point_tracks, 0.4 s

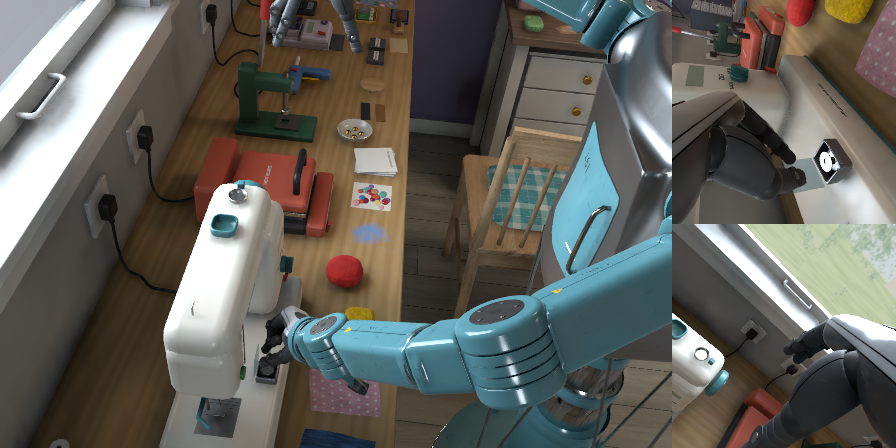R -28 -269 1001, -6 73 68, -99 -11 4, 96, tips 15 -12 123, 21 106 124, 4 106 125. L -111 207 1087, -63 56 54, -1 68 -73, 1, tips 15 -35 125, 16 -59 125, 7 -44 74. Camera 1015, 6 -73 -68
0: (319.6, -40.6, 0.920)
1: (355.3, 44.4, 0.999)
2: (277.3, 36.4, 1.003)
3: (0.015, -0.012, 0.123)
4: (0.021, 0.106, 0.124)
5: (0.004, 0.106, 0.125)
10: (311.6, 315.7, 1.023)
11: (265.4, 357.9, 1.080)
12: (266.5, 347.0, 1.095)
13: (0.015, -0.035, 0.125)
14: (0.016, -0.059, 0.125)
15: (0.007, -0.044, 0.074)

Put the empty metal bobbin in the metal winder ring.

0: (319.7, -40.6, 0.919)
1: (355.5, 44.4, 0.999)
2: (277.4, 36.4, 1.003)
10: (314.4, 308.1, 1.040)
11: (272.5, 360.1, 1.085)
12: (269.8, 349.4, 1.100)
13: (0.015, -0.034, 0.125)
14: (0.016, -0.058, 0.126)
15: (0.006, -0.044, 0.074)
